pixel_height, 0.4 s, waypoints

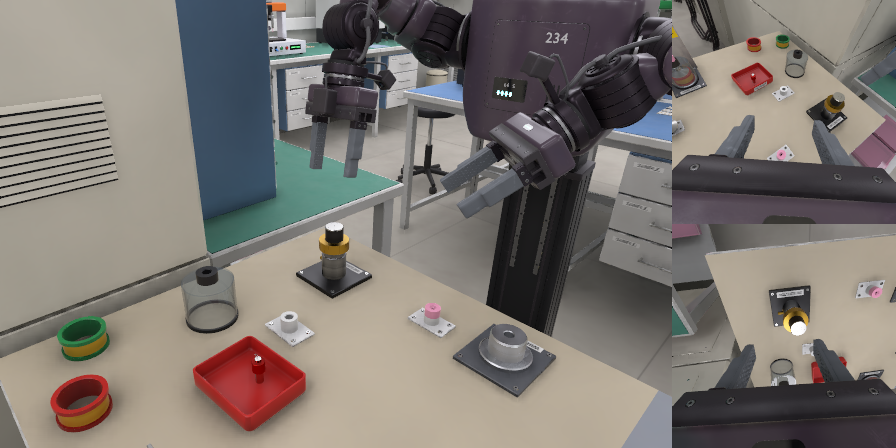R -3 256 733, -12 97 -23, 68 -9 -73, 70. L 156 232 563, -81 59 -5, -6 0 100, 70. Base. Camera 437, 0 44 90, 100 -1 0

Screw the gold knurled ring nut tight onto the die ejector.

R333165180500500500500 L460193204500498500500 B500499500
